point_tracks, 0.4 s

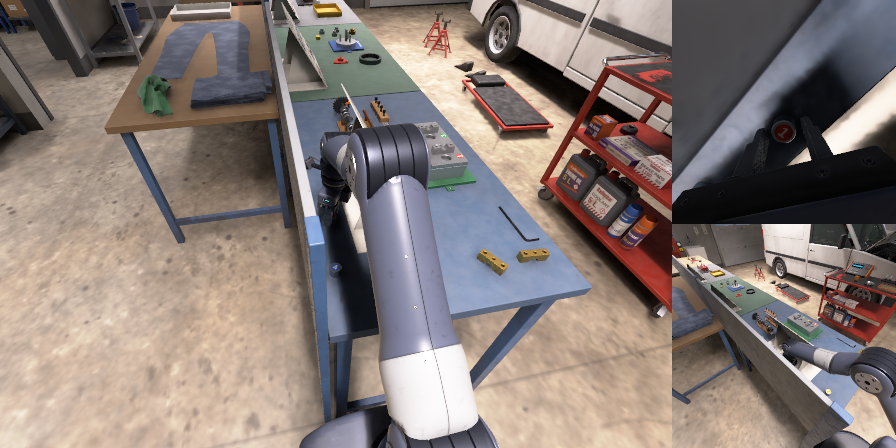R -13 -24 911, -8 67 74, 34 -68 65, 44. Base. Head -11 46. Camera 666, 0 -70 -72
0: (333.4, 181.4, 0.823)
1: (326.2, 222.4, 0.890)
2: (334.3, 207.0, 0.932)
base: (0.000, 0.000, 0.000)
head: (-0.200, 0.801)

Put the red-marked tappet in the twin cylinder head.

0: (333.4, 181.5, 0.823)
1: (328.8, 217.4, 0.904)
2: (331.8, 211.6, 0.920)
base: (0.000, 0.000, 0.001)
